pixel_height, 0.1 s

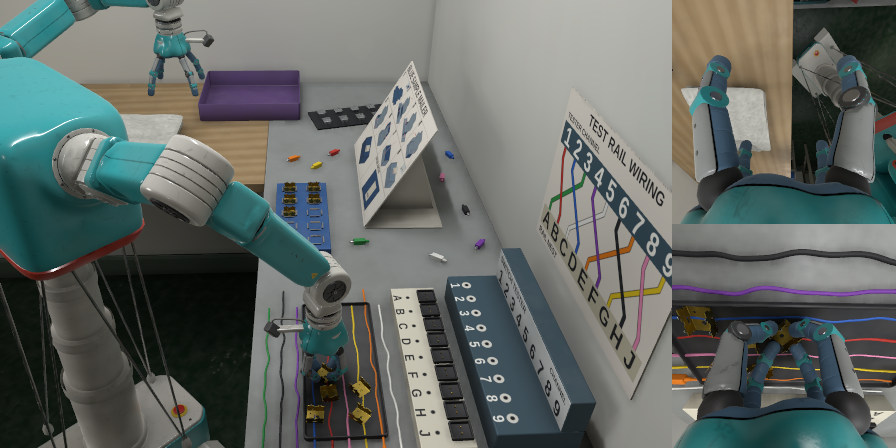R -9 850 744, 0 100 0, 65 0 76, 23, tips 0 -18 123, 16 0 122, 0 18 124, -16 0 122. L -381 594 1424, 0 100 0, 73 0 -69, 126, tips 0 73 123, 73 0 123, 0 -73 123, -73 0 123. Base. Camera 870, 1 58 82, 100 -2 0

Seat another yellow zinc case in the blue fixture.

R323366027500500500484t500506497i496500498m500491496r504500498 L176082276 B500500500
